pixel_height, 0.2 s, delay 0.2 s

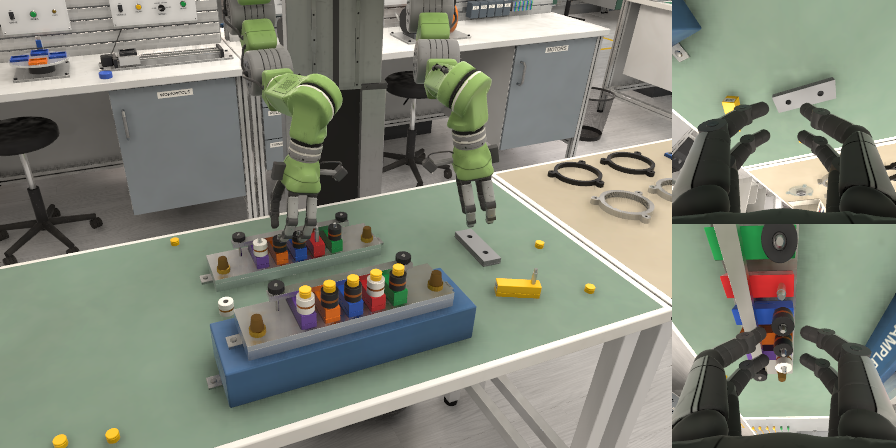R -90 583 940, -22 97 -9, 37 0 -93, 37, tips 19 -27 147, 18 26 147, -18 27 147, -18 -27 147. L 277 566 974, 22 98 -1, 2 0 100, 34, tips 18 25 147, 18 -25 147, -18 -24 147, -18 25 147. Base. Camera 680, 0 52 85, 100 0 0

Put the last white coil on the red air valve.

R260233118500497499501t500500500i500501500m500500500r500501500 L476211114500500500501t500500499i500500500m500500500r500500500 B500500500
